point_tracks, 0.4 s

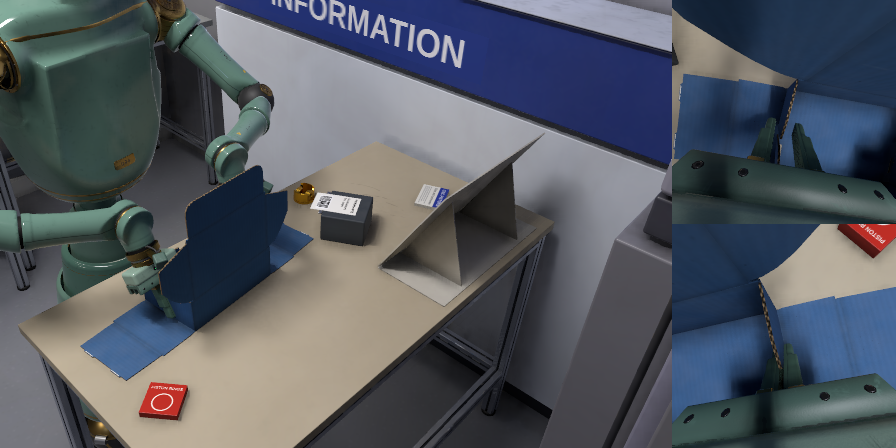R -344 182 1338, 32 89 32, -59 45 -67, 2. L -199 41 1472, 19 91 38, -64 41 -65, 24. Base. Camera 961, 3 -81 -58
0: (147.0, 259.9, 1.300)
1: (175.0, 306.9, 1.346)
2: (166.9, 312.7, 1.331)
10: (235.9, 192.9, 1.426)
11: (241.9, 245.0, 1.457)
12: (255.9, 236.8, 1.486)
base: (0.000, 0.000, 0.000)

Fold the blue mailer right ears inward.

0: (146.0, 263.1, 1.303)
1: (174.7, 309.5, 1.349)
2: (167.0, 315.2, 1.334)
10: (243.0, 167.2, 1.421)
11: (248.3, 220.1, 1.452)
12: (262.2, 212.5, 1.481)
